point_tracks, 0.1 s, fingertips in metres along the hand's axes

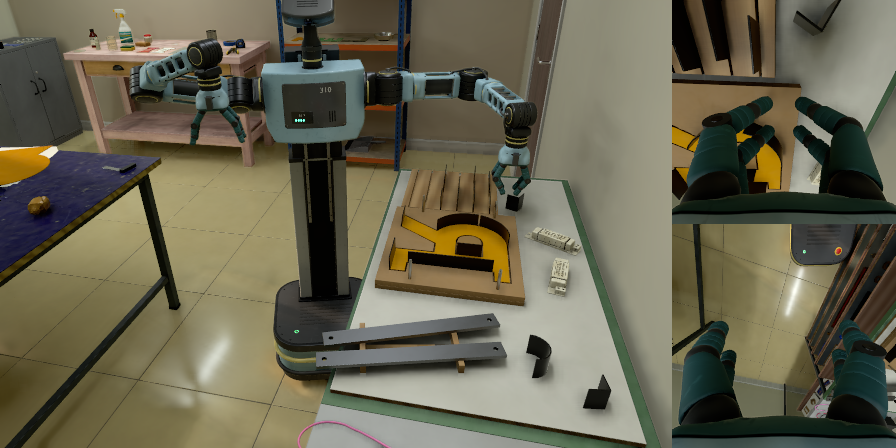R -323 -239 1365, 3 86 50, 100 -6 3, 112, tips 19 -66 131, 19 66 131, -19 66 131, -19 -66 131. L 508 -106 1461, 3 87 50, 98 8 -20, 22, tips 18 19 131, 19 -19 131, -19 -19 131, -19 19 131. Base. Camera 794, -3 -86 -50
0: (210.2, 92.3, 1.304)
1: (192.9, 137.1, 1.362)
2: (241.2, 134.7, 1.367)
3 thumb: (0.019, -0.066, 0.131)
4 index: (0.019, 0.066, 0.131)
5 middle: (-0.019, 0.066, 0.131)
6 ring: (-0.019, -0.066, 0.131)
10: (514.1, 148.5, 1.401)
11: (515.6, 187.4, 1.457)
12: (500.6, 186.5, 1.465)
13 thumb: (0.018, 0.019, 0.131)
14 index: (0.019, -0.019, 0.131)
15 middle: (-0.019, -0.019, 0.131)
16 ring: (-0.019, 0.019, 0.131)
base: (0.000, 0.000, 0.000)

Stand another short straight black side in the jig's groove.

0: (210.1, 92.4, 1.304)
1: (192.9, 137.2, 1.362)
2: (241.2, 134.8, 1.367)
10: (514.3, 148.8, 1.407)
11: (515.8, 187.6, 1.462)
12: (500.8, 186.5, 1.472)
15 middle: (-0.019, -0.018, 0.131)
